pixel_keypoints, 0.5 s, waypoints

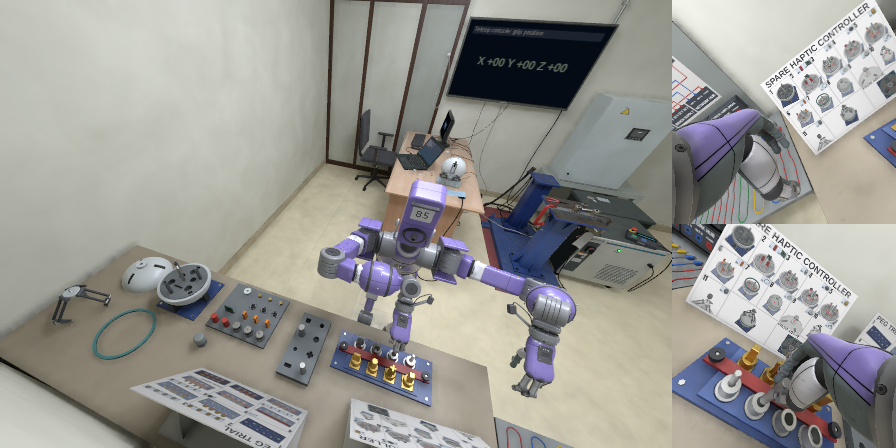R 225 433 871, -6 80 60, -31 55 -77, 7, tips 16 36 124, 24 58 125, 6 58 125, -10 43 56. L 526 442 703, -6 78 63, 31 -58 75, 50, tips 15 -14 124, 24 -80 125, 6 -79 125, -10 -40 66. Base. Camera 1000, 6 -77 -63

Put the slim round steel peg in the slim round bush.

R568653514560677507559683517t500518493i498489496m500490495r500500500 L702698500675704505681746495t500500500m500499500r500500500 B500500500
